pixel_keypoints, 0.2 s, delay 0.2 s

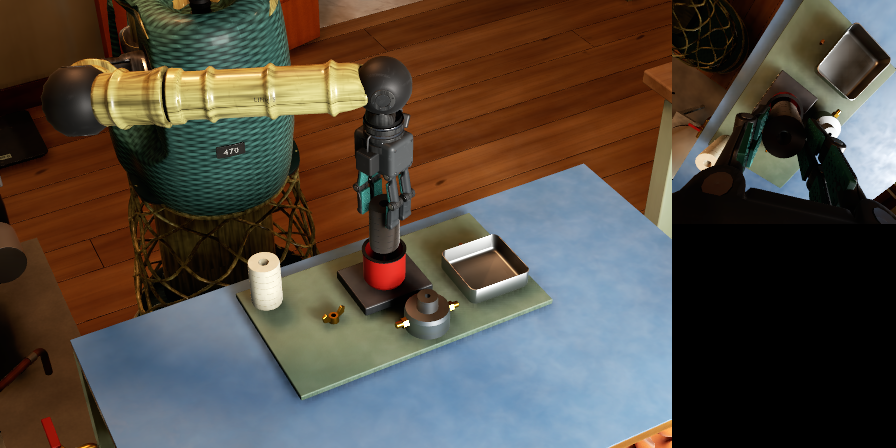R 78 -30 1821, 3 77 64, 73 42 -54, 48. Camera 2171, -3 -78 -63

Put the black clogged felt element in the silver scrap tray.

R562310469547394470576416471
